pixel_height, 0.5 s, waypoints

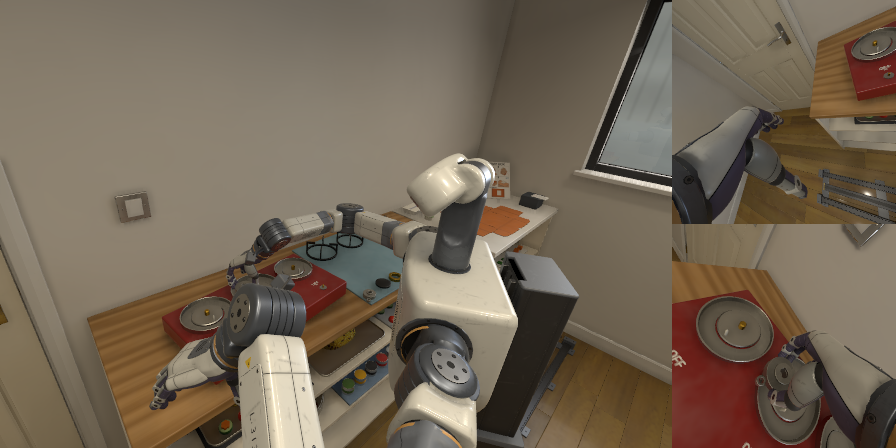R -245 623 841, 1 100 0, -95 1 32, 51, tips 15 13 125, 24 79 126, 6 80 126, -10 43 56, -22 42 51. L -163 463 343, 0 100 0, 97 0 -22, 96, tips 15 12 123, 21 -106 124, 4 -106 125, -13 -107 122, -28 -104 102. Base. Camera 754, 3 42 91, 100 -6 0

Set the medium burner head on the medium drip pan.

R213295135500458501485t500510499i500495499m500494499r500500500l500500500 L209396291
